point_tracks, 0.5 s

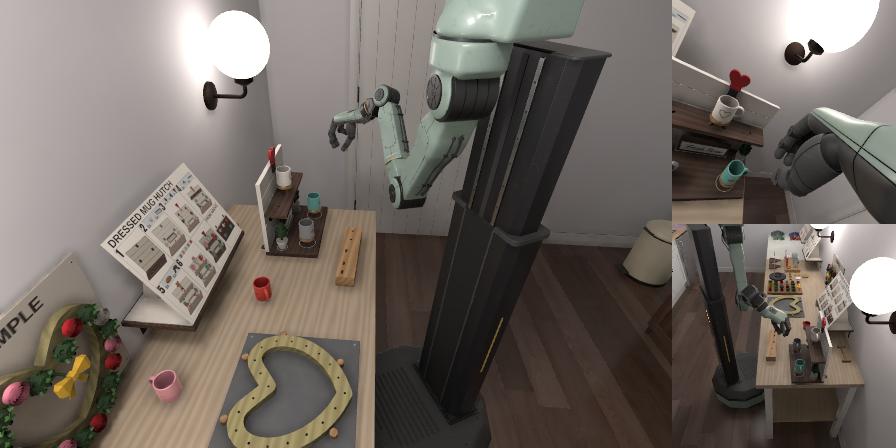R 15 -301 1366, -18 74 65, -83 -47 30, 16, tips 19 38 149, 30 73 150, 8 73 150, -13 48 79. Base. Camera 896, -1 -81 -58
0: (345.2, 114.7, 1.288)
1: (342.7, 146.0, 1.361)
2: (335.0, 142.2, 1.372)
3: (0.019, 0.038, 0.149)
4: (0.030, 0.073, 0.150)
5: (0.008, 0.073, 0.150)
6: (-0.013, 0.048, 0.079)
base: (0.000, 0.000, 0.000)

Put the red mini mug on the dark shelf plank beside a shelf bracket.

0: (341.3, 115.0, 1.274)
1: (339.6, 147.3, 1.342)
2: (330.7, 144.5, 1.347)
3: (0.019, 0.039, 0.149)
4: (0.030, 0.074, 0.150)
6: (-0.013, 0.048, 0.080)
base: (0.000, 0.000, -0.001)
